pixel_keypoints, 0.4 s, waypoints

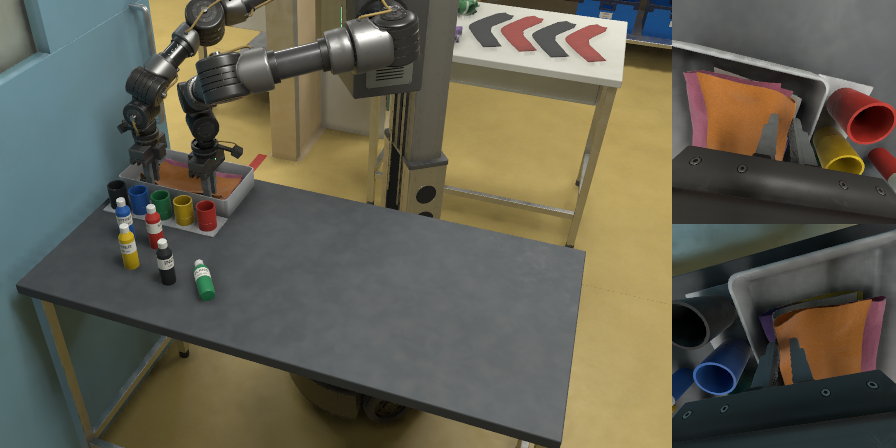R -499 -124 1949, -2 79 61, 34 -57 75, 16. L -336 -86 1903, -1 80 60, -35 56 -75, 16. Base. Camera 1142, 1 -80 -61

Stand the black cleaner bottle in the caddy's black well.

R310366494310433488323414500 L369384494368453488379433500 B500500500
